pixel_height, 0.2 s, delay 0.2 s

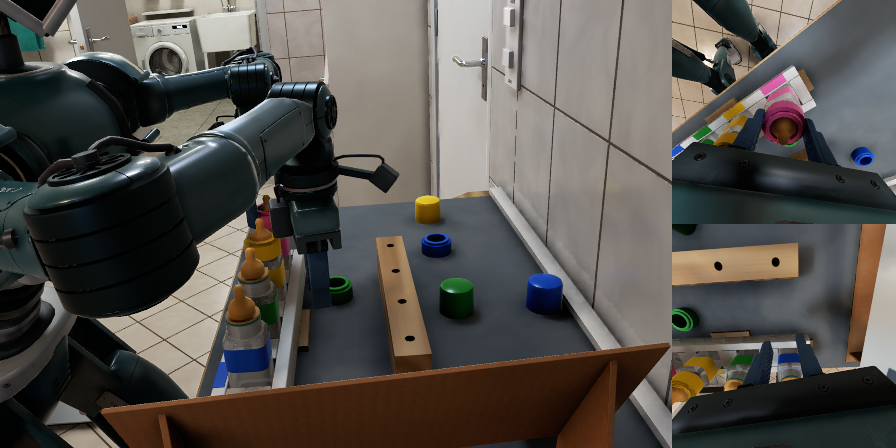R -48 347 627, 0 100 0, 18 0 -98, 33. L -138 365 918, 1 100 -1, 73 0 68, 52. Base. Camera 509, -3 39 92, 100 8 0

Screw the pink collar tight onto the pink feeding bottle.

R318288162 L268213143501509501515 B500500500
